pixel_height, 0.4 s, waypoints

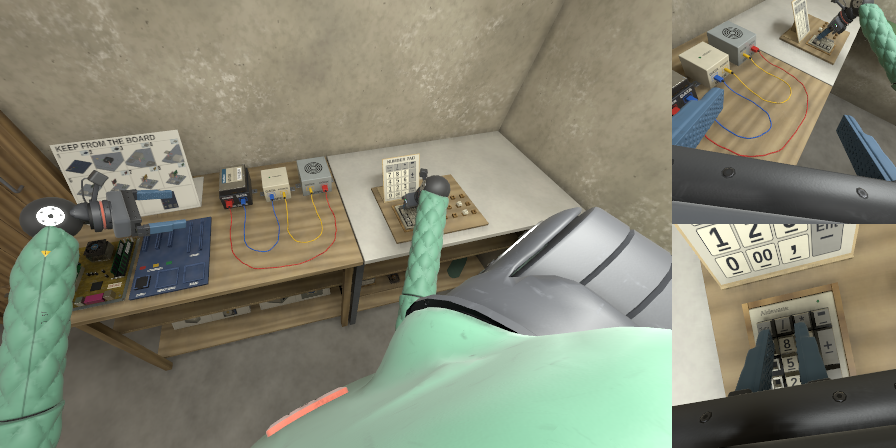R 285 777 733, -12 87 48, 97 0 24, 21. L -398 503 462, 74 42 53, 58 1 -82, 110. Base. Camera 839, 0 77 64, 100 0 0

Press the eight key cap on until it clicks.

R409205063500500500479 L172208337500500500500 B500501500
